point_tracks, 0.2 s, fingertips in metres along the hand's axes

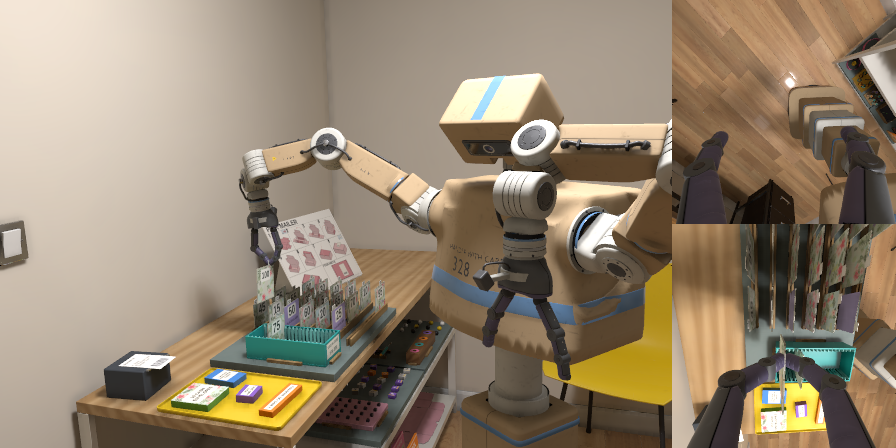R -187 103 1763, 14 97 21, 92 -5 -39, 0, tips 0 -5 144, 0 6 145. L 276 190 924, 5 98 18, -49 -13 86, 126, tips 0 75 146, 0 -74 147. Base. Camera 659, -5 -98 -18
0: (261.1, 218.3, 1.738)
1: (265.2, 259.8, 1.767)
2: (271.5, 259.6, 1.759)
3 thumb: (0.000, -0.005, 0.144)
4 index: (0.000, 0.006, 0.145)
10: (523.1, 273.2, 0.902)
11: (488.0, 337.8, 0.987)
12: (562.6, 368.8, 0.861)
13 thumb: (0.000, 0.075, 0.146)
14 index: (0.000, -0.074, 0.147)
base: (0.000, 0.000, 0.000)

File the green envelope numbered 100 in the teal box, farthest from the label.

0: (260.2, 220.8, 1.731)
1: (263.3, 263.0, 1.755)
2: (269.6, 262.8, 1.748)
3 thumb: (0.000, 0.017, 0.131)
4 index: (0.000, -0.028, 0.122)
10: (523.2, 273.2, 0.902)
11: (488.0, 337.8, 0.987)
12: (562.5, 368.9, 0.861)
